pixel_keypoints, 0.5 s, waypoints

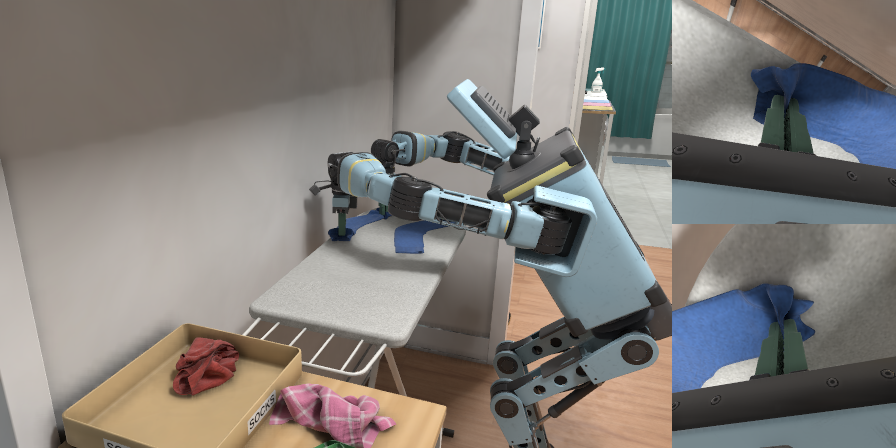R 164 -45 1855, 1 95 32, 89 -16 44, 3. L 19 21 1668, 0 94 33, 12 -33 94, 3. Base. Camera 1466, -1 -95 -33

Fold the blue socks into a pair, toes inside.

R549417494547469496550468493 L507440494508496491507497496 B500500500
